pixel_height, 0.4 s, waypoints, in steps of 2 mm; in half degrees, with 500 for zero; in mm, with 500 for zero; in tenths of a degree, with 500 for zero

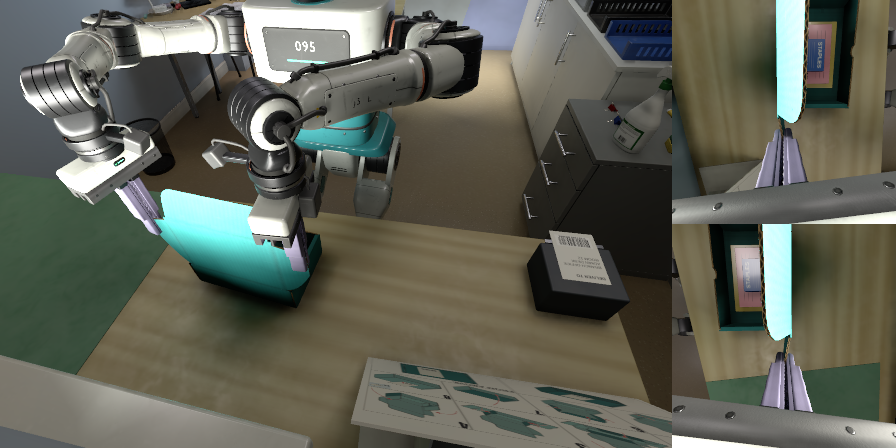R -362 433 406, 0 100 -1, -47 -1 -88, 2. L -86 432 310, 0 100 -1, 18 1 98, 2. Base. Camera 1335, -5 74 67, 100 6 0

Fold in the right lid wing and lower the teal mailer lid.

R170216450498562499499 L300246451498437502498 B500500500
